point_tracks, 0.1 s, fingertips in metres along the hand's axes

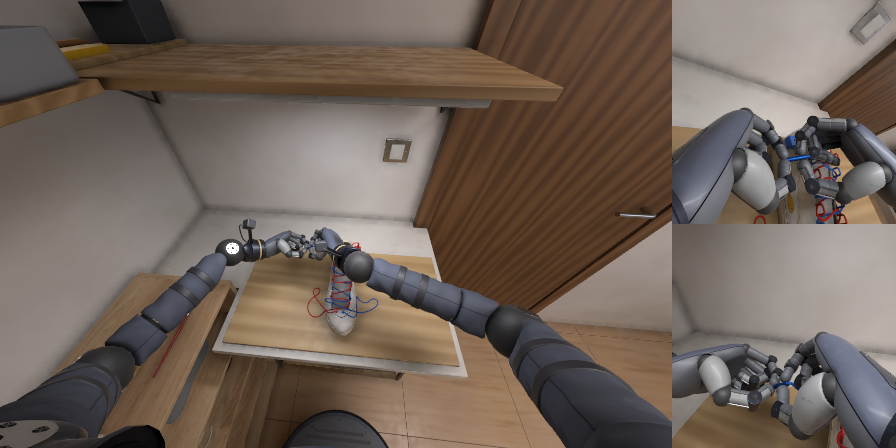R -80 73 694, -69 34 64, 9 -83 55, 0, tips 17 35 106, 19 54 108, 6 43 74, -10 40 66, -21 39 59. L -85 81 699, 92 38 12, -12 55 -83, 0, tips 17 -37 106, 20 -52 108, 7 -44 65, -10 -42 58, -21 -41 53. Base. Camera 1560, 0 -71 -70
0: (335.8, 234.5, 0.617)
1: (308.6, 249.5, 0.688)
2: (309.6, 243.7, 0.699)
3 thumb: (0.017, 0.035, 0.106)
4 index: (0.019, 0.054, 0.108)
5 middle: (0.006, 0.043, 0.074)
6 ring: (-0.010, 0.040, 0.066)
7 little: (-0.021, 0.039, 0.059)
10: (271.2, 234.7, 0.685)
11: (307.1, 251.1, 0.691)
12: (308.5, 247.0, 0.707)
13 thumb: (0.017, -0.037, 0.106)
14 index: (0.020, -0.052, 0.108)
15 middle: (0.007, -0.044, 0.065)
16 ring: (-0.010, -0.042, 0.058)
17 little: (-0.021, -0.041, 0.053)
base: (0.000, 0.000, 0.000)

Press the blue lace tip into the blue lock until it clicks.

0: (335.7, 234.5, 0.617)
1: (308.6, 249.5, 0.688)
2: (309.6, 243.7, 0.699)
3 thumb: (0.017, 0.039, 0.105)
4 index: (0.019, 0.052, 0.106)
5 middle: (0.006, 0.043, 0.071)
6 ring: (-0.010, 0.040, 0.063)
7 little: (-0.021, 0.039, 0.057)
10: (271.2, 234.6, 0.685)
11: (307.0, 251.0, 0.691)
12: (308.5, 246.9, 0.707)
13 thumb: (0.018, -0.040, 0.105)
14 index: (0.019, -0.049, 0.107)
